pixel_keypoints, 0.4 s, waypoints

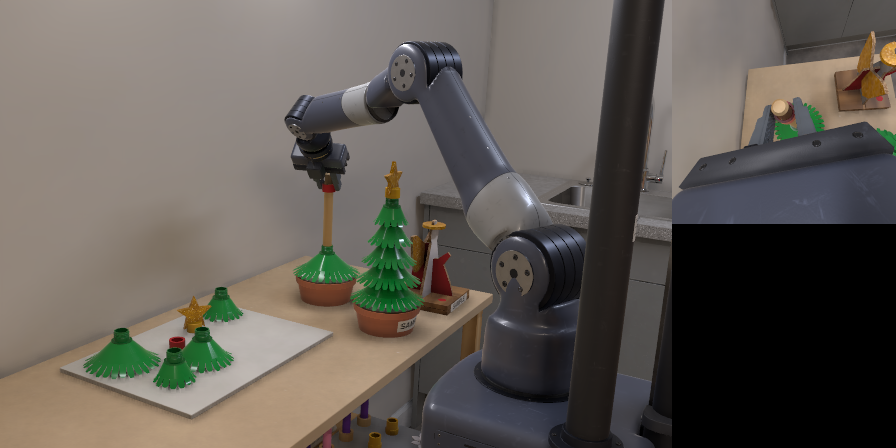R -15 -88 1704, 19 53 83, 95 11 -29, 28. Base. Camera 588, 3 -97 -24

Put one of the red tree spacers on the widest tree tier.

R480434509487481506496482511 B500501500
